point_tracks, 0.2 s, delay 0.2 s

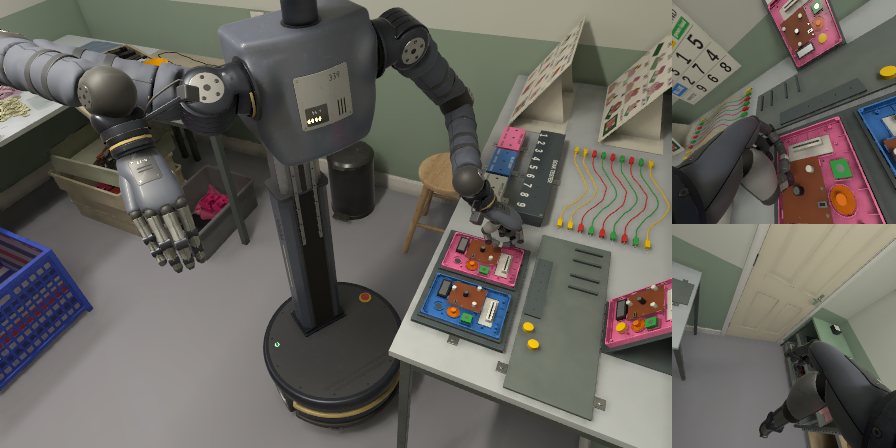R -232 15 705, 7 73 68, 51 56 -65, 96, tips 15 -12 123, 21 106 124, 4 106 125, -13 107 122, -28 104 102. L 425 57 1196, 7 73 68, -98 -6 17, 0, tips 18 -35 106, 19 -56 108, 7 -44 64, -10 -41 57, -22 -41 52. Base. Camera 1740, -7 -73 -68
0: (156.2, 169.4, 0.623)
1: (172.0, 212.2, 0.743)
2: (194.7, 256.2, 0.667)
3: (0.015, -0.012, 0.123)
4: (0.021, 0.106, 0.124)
5: (0.004, 0.106, 0.125)
6: (-0.013, 0.107, 0.122)
7: (-0.028, 0.104, 0.102)
10: (508.4, 210.5, 1.114)
11: (495.7, 245.0, 1.197)
12: (503.8, 245.6, 1.194)
13: (0.018, -0.035, 0.106)
14: (0.019, -0.056, 0.108)
15: (0.007, -0.044, 0.064)
16: (-0.010, -0.041, 0.057)
17: (-0.022, -0.041, 0.052)
base: (0.000, 0.000, 0.000)

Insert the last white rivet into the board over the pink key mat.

0: (156.4, 169.5, 0.623)
1: (172.1, 212.4, 0.743)
2: (194.8, 256.3, 0.667)
10: (479.3, 206.2, 1.153)
11: (468.9, 240.0, 1.236)
12: (476.5, 239.8, 1.235)
13: (0.018, -0.041, 0.103)
14: (0.020, -0.050, 0.105)
15: (0.007, -0.045, 0.063)
16: (-0.011, -0.043, 0.056)
17: (-0.022, -0.042, 0.051)
